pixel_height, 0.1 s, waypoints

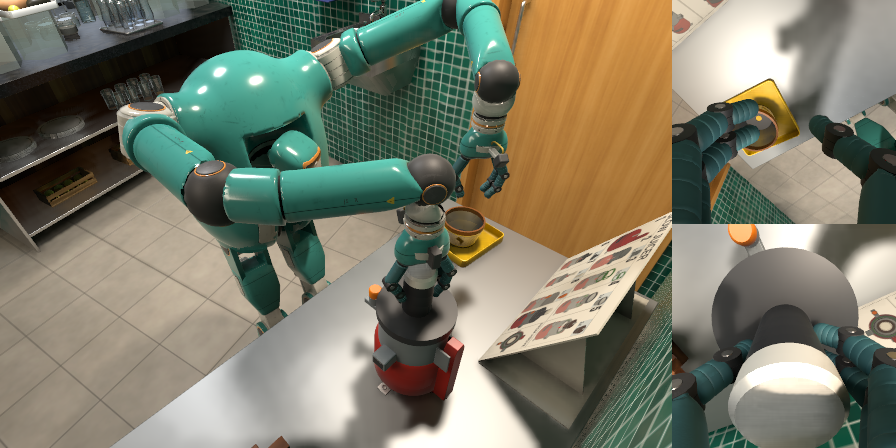R 112 557 458, 1 100 0, 94 -1 34, 43, tips 0 -30 145, 12 30 146, -12 30 146. L 265 520 696, 0 100 0, -99 0 -11, 40, tips 0 29 145, 12 -28 147, -12 -28 147. Base. Camera 802, -4 65 76, 100 6 0

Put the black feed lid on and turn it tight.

R416290244501579500485t500532487i500471489m500472491 L473189281501500500501t500500500i500500500m500500500 B500500500
